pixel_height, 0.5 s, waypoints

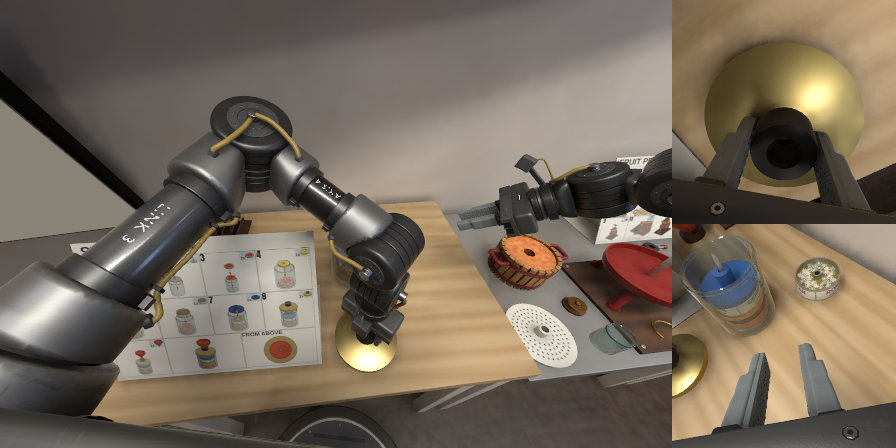R 290 370 379, -69 64 32, 43 1 90, 26. L 68 535 198, 0 100 0, 77 0 -63, 48. Base. Head 5 45. Camera 579, 0 71 70, 100 0 0

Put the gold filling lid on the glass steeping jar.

R464219209500500500499 L367327062500500500488 B500500500
